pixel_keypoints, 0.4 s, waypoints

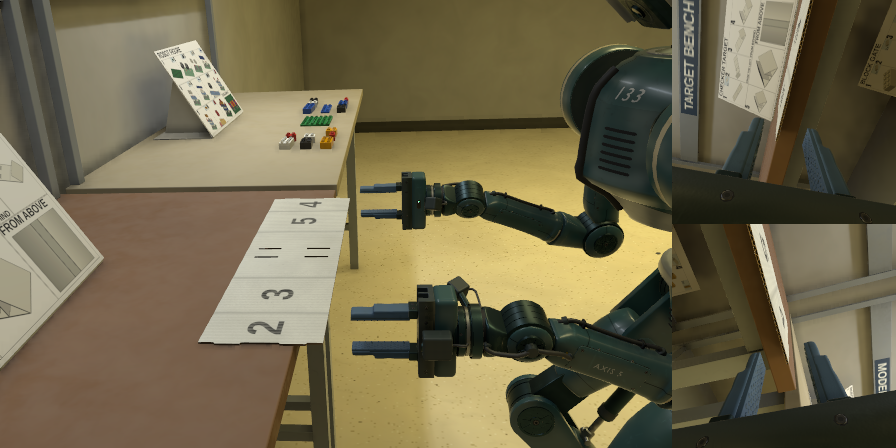R 62 -46 1259, -100 2 9, -5 -94 -35, 40. L 32 139 791, -100 2 8, 5 93 35, 40. Base. Camera 414, -4 -93 -36

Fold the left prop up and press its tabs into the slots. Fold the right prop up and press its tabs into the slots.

R583463500526486500525444500 L611657500 B500500500
